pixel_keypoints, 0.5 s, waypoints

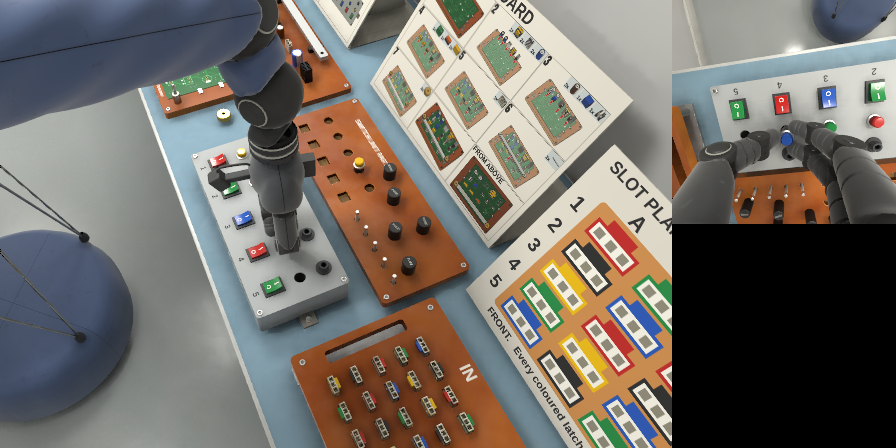R -78 12 834, -2 59 81, -22 -79 57, 9, tips 0 -16 177, 15 15 179, -15 15 178. Base. Camera 779, 1 -56 -83

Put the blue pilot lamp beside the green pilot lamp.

R441437505448524507446508501t500504498i500496499m500496498 B500500500
